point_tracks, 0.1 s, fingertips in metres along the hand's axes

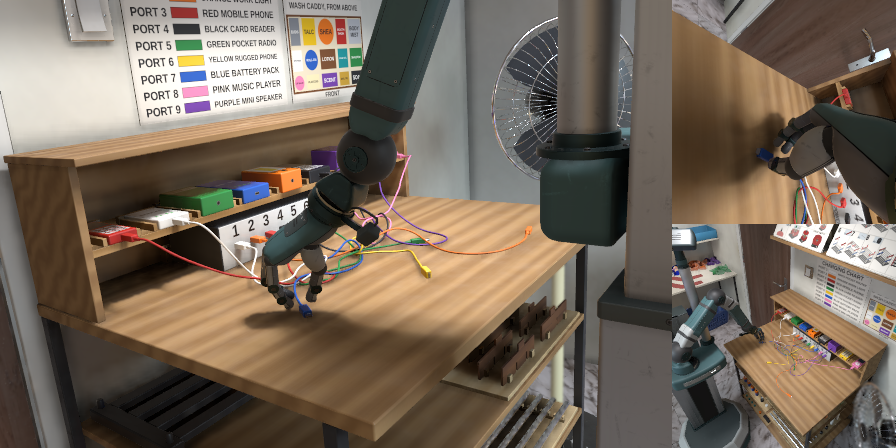R -53 102 857, 10 82 56, -99 10 3, 16, tips 15 31 124, 24 62 125, 6 62 125. Base. Camera 1117, -8 -96 -25
0: (285.8, 226.0, 0.789)
1: (310.6, 293.0, 0.856)
2: (285.6, 295.4, 0.857)
3 thumb: (0.015, 0.031, 0.124)
4 index: (0.024, 0.062, 0.125)
5 middle: (0.006, 0.062, 0.125)
base: (0.000, 0.000, 0.000)

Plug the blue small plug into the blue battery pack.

0: (278.8, 226.5, 0.798)
1: (307.3, 296.8, 0.855)
2: (282.7, 299.1, 0.859)
3 thumb: (0.015, 0.031, 0.125)
5 middle: (0.006, 0.062, 0.124)
